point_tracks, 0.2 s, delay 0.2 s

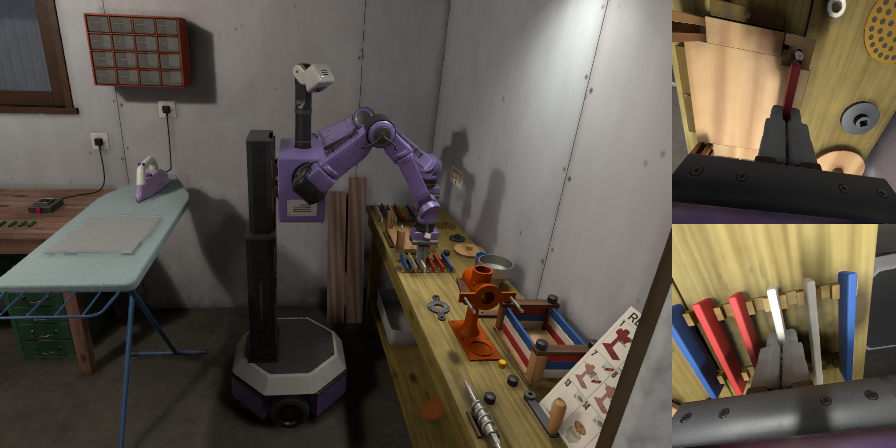R 315 134 1649, -4 93 38, -100 0 -10, 6. L 374 -46 1882, -4 92 38, 100 0 10, 6. Base. Camera 760, 4 -93 -38
0: (423.7, 229.5, 1.603)
1: (423.6, 259.3, 1.650)
2: (416.7, 259.3, 1.647)
10: (426.8, 185.0, 1.836)
11: (426.6, 212.2, 1.883)
12: (420.5, 212.2, 1.881)
base: (0.000, 0.000, 0.000)

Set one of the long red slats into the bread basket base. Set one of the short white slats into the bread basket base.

0: (423.6, 229.5, 1.604)
1: (422.7, 259.3, 1.650)
2: (417.4, 259.3, 1.648)
10: (426.6, 187.3, 1.840)
11: (425.7, 214.4, 1.887)
12: (421.0, 214.4, 1.885)
